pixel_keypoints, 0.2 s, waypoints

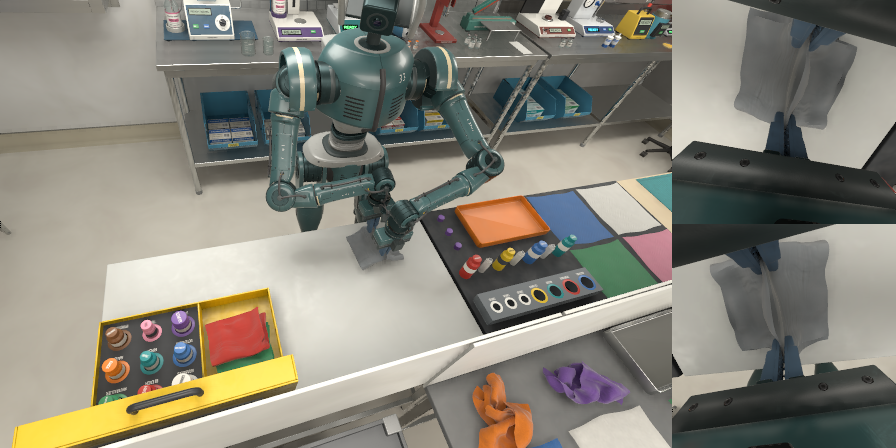R 119 14 1173, -9 68 73, -92 23 -33, 4. L 155 87 1119, -15 55 82, 92 -22 31, 4. Base. Camera 961, 13 -62 -77

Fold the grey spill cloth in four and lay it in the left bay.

R541464493536501492532504495 L558507494550535493546538496 B500500500
